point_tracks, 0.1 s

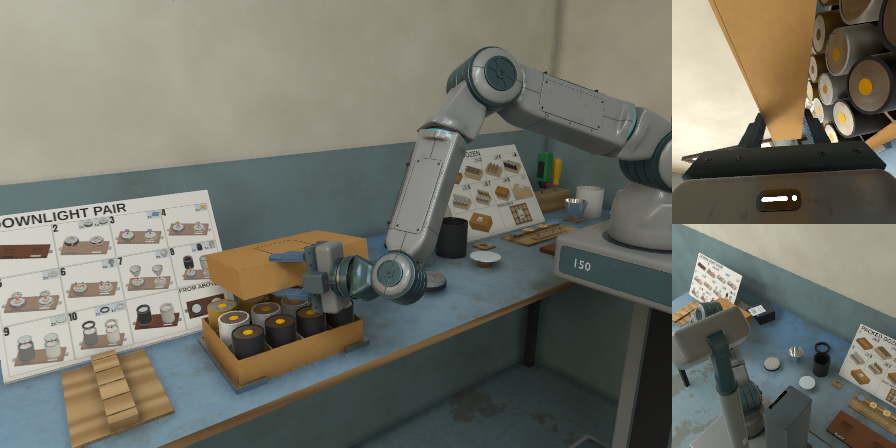R -98 89 819, -87 3 50, 12 98 15, 52. Base. Camera 469, -3 -96 -27
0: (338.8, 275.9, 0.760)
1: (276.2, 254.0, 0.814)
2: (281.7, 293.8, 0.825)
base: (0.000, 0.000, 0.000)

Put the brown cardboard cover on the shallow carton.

0: (331.8, 295.9, 0.724)
1: (267.2, 273.2, 0.778)
2: (272.0, 308.8, 0.789)
